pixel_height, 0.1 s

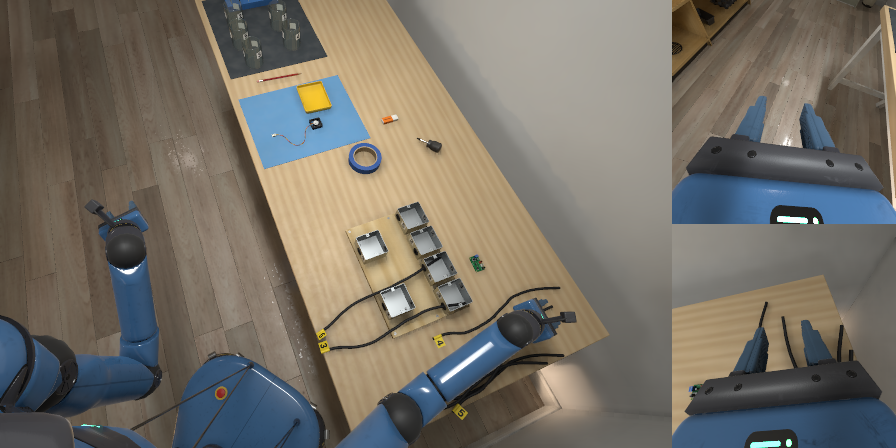R 618 935 180, 77 58 28, 35 0 -94, 48. L -507 886 421, -46 57 68, 83 0 56, 48. Base. Camera 1048, 6 91 41, 100 -6 0

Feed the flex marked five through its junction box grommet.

R546312112500500500500 L122211162 B500500500
